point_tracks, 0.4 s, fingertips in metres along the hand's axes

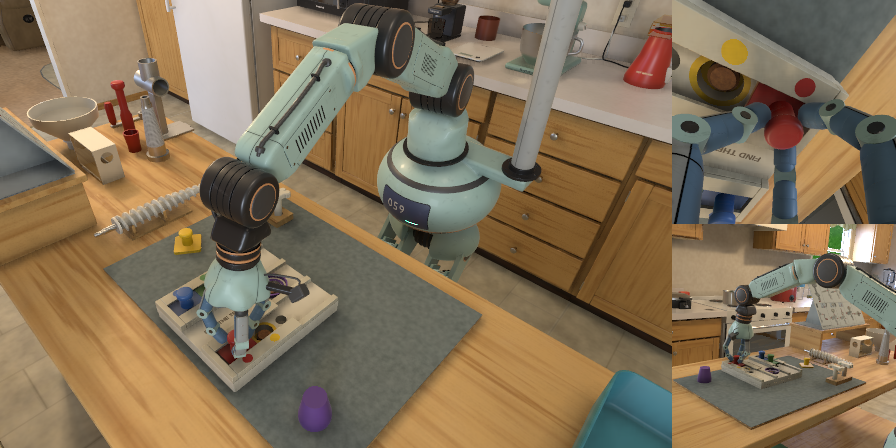R -153 175 684, -13 85 50, -65 30 -69, 24, tips 0 -20 146, 17 11 146, -17 11 146. Base. Camera 626, 3 -79 -61
0: (236.9, 274.6, 0.624)
1: (246.5, 330.2, 0.699)
2: (223.2, 344.1, 0.669)
3 thumb: (0.000, -0.020, 0.146)
4 index: (0.017, 0.011, 0.146)
5 middle: (-0.017, 0.011, 0.146)
base: (0.000, 0.000, 0.000)

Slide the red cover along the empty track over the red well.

0: (236.3, 274.9, 0.623)
1: (245.4, 330.9, 0.698)
2: (222.6, 344.4, 0.668)
3 thumb: (0.000, -0.019, 0.146)
4 index: (0.016, 0.011, 0.146)
5 middle: (-0.016, 0.010, 0.145)
